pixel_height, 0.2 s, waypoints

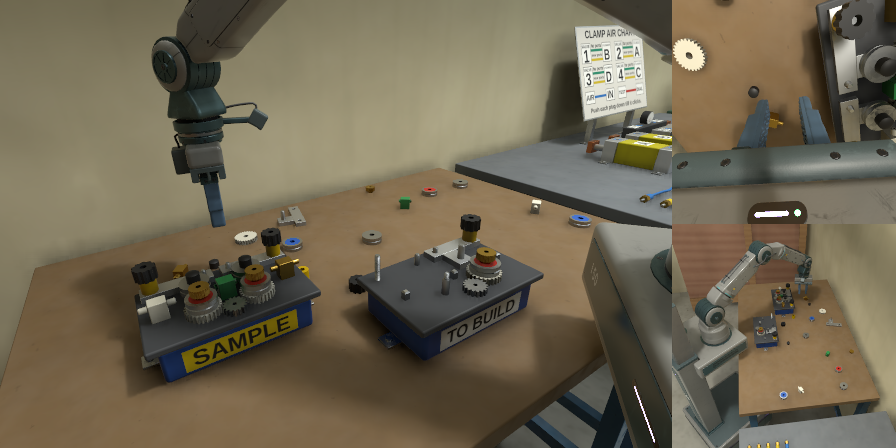R -204 234 562, 0 100 0, 33 0 -94, 31. Base. Camera 359, -2 42 91, 100 5 0

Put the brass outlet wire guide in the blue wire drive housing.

R200227101500452501500 B500500500
